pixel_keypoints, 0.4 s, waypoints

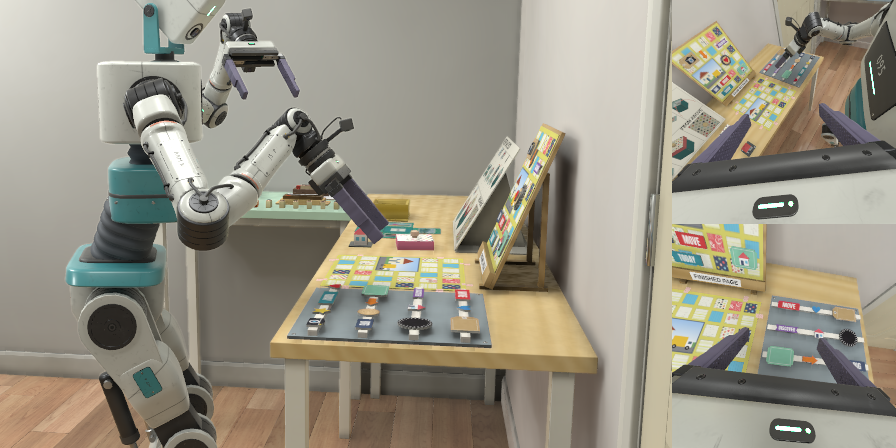R 82 9 1584, 65 76 5, -13 18 -98, 128. L -162 -324 1983, 39 76 -52, -87 11 -49, 128. Base. Camera 1236, 0 -98 -18

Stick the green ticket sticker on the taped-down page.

R500464504542526492538542516 B500500500
